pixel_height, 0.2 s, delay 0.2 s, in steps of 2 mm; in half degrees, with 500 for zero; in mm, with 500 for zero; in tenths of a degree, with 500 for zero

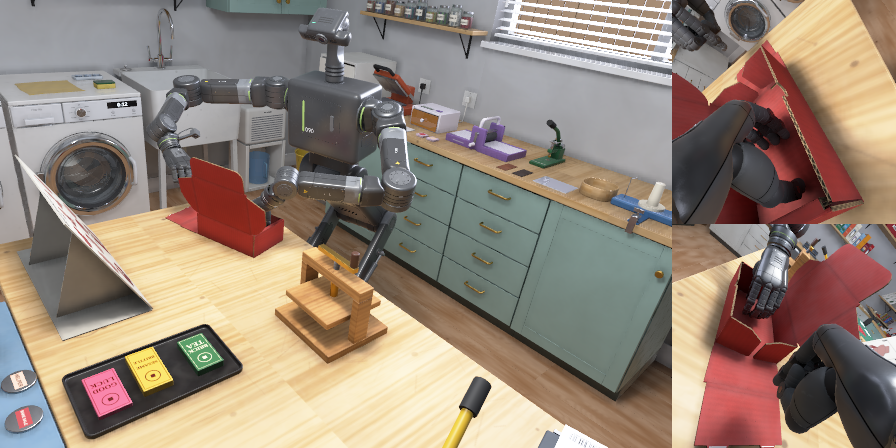R -391 654 1413, 17 96 -22, 63 -28 -72, 0, tips 21 45 80, 17 48 125, 7 44 75, -10 40 67, -22 38 60. L -178 724 1301, -6 99 -9, 85 0 -52, 51, tips 15 -13 124, 21 -79 125, 4 -80 125, -13 -81 121, -28 -83 109. Base. Camera 1522, 4 46 89, 100 -10 0

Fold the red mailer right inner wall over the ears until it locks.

R183192425507465505500t500500500i499500500m500500500r500500500l500500500 L253237393499500497504t500500500i501492501m500500500r500500500l500500500 B500500500
